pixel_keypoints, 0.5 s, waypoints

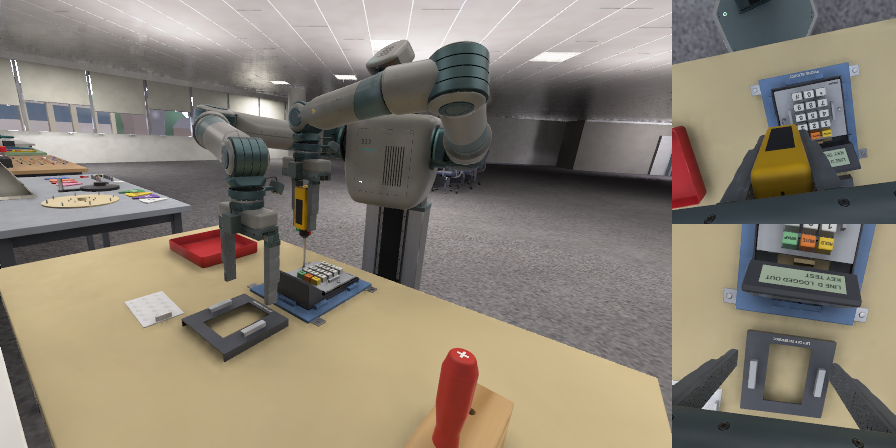R -178 126 639, -5 96 27, 77 21 -61, 128. L -81 -1 804, -5 96 27, 74 22 -64, 42. Base. Camera 376, 5 -96 -27

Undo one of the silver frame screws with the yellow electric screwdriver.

R411507501393573500436609501 L469433503474505506461498499 B499500500
